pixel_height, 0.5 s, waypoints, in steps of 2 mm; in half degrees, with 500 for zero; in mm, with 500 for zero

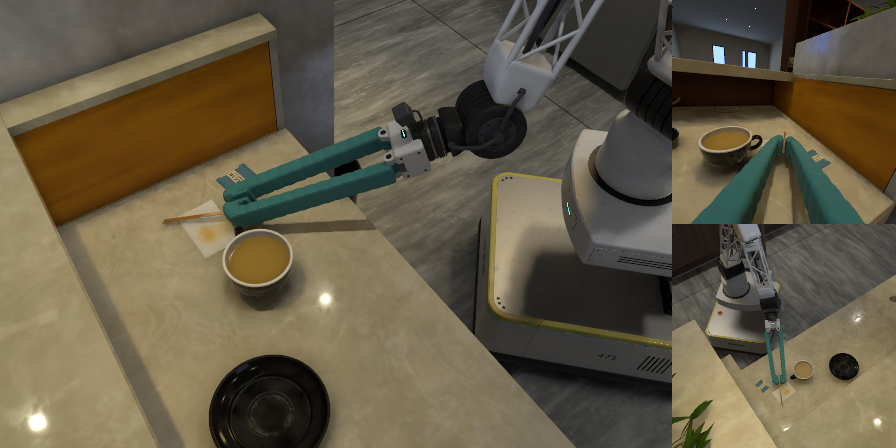R -153 726 620, -93 36 -10, -11 0 99, 4. Camera 1570, 0 78 62, 100 0 0

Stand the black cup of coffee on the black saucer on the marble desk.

R240205421500500500514
